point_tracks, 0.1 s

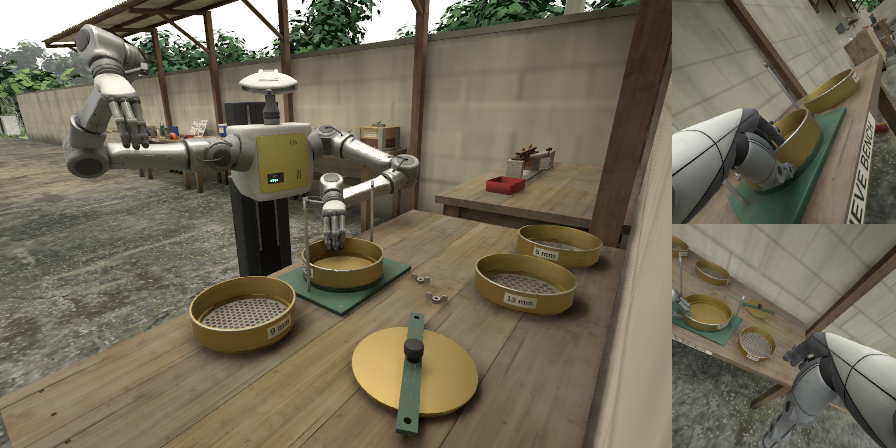R -461 -192 818, 2 95 32, 62 24 -75, 104, tips 9 -10 133, 25 112 135, 7 113 135, -11 113 131. L -12 63 997, 6 98 -19, -6 19 98, 3, tips 17 -41 134, 26 -65 136, 6 -57 136, -11 -58 132. Base. Camera 424, -2 -95 -32
0: (122.9, 83.2, 0.779)
1: (128.8, 137.6, 0.864)
2: (139.6, 141.3, 0.772)
3: (0.009, -0.010, 0.133)
4: (0.025, 0.112, 0.135)
5: (0.007, 0.113, 0.135)
6: (-0.011, 0.113, 0.131)
10: (328.3, 203.9, 1.019)
11: (330.5, 246.2, 1.008)
12: (330.9, 245.1, 0.985)
13: (0.017, -0.041, 0.134)
14: (0.026, -0.065, 0.136)
15: (0.006, -0.057, 0.136)
16: (-0.011, -0.058, 0.132)
base: (0.000, 0.000, 0.000)

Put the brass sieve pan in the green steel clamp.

0: (122.9, 83.1, 0.779)
1: (128.9, 137.5, 0.864)
2: (139.7, 141.3, 0.772)
10: (328.3, 204.2, 1.020)
11: (330.6, 246.4, 1.009)
12: (331.0, 245.3, 0.985)
14: (0.026, -0.064, 0.135)
15: (0.006, -0.058, 0.135)
16: (-0.011, -0.059, 0.132)
